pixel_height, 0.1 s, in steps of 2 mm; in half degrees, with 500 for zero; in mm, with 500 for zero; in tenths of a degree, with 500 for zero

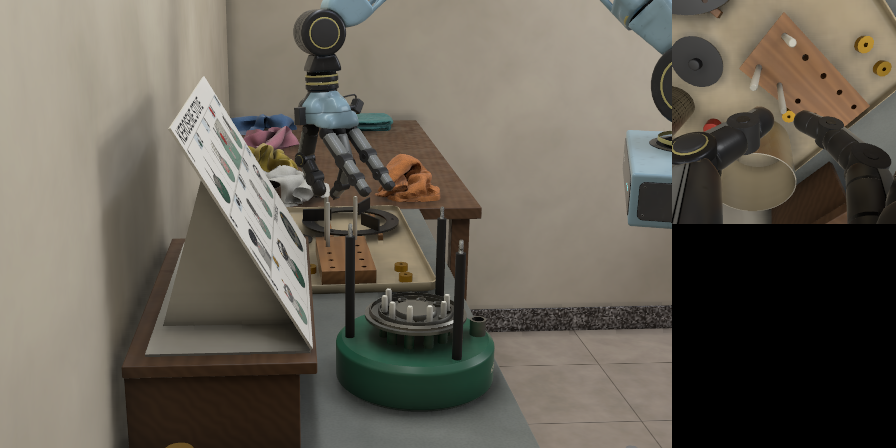R -16 419 1650, 5 100 -5, 70 -7 -71, 18, tips 0 -22 176, 30 125 157, 0 20 178, -30 125 157. Base. Camera 1369, 0 29 96, 100 0 0

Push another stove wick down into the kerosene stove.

R326189471500500500501t500500500i500500500m500500500r500499500 B500500500
